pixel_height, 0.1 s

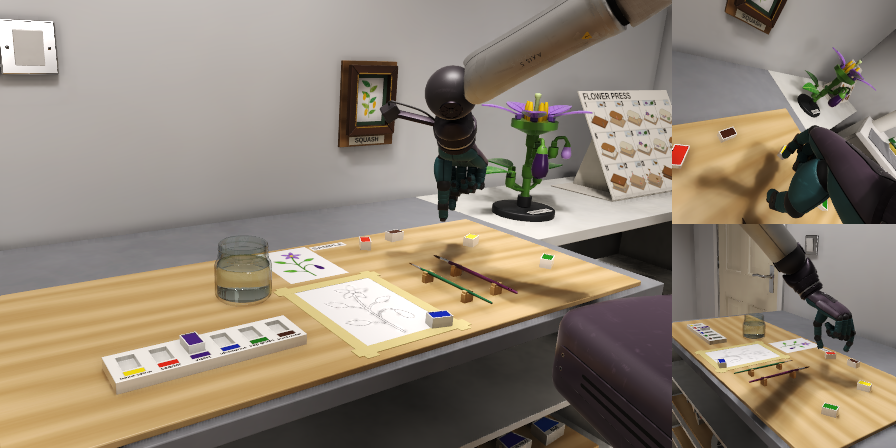R 204 263 1010, 2 100 4, 40 -4 92, 31, tips 15 15 124, 15 78 125, 7 44 74, -10 40 66, -21 39 60. Base. Camera 359, 1 28 96, 100 -4 0

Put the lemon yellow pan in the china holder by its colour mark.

R466203092501513500501t500500500i500501500m500500499r500500499l500500500 B500500500
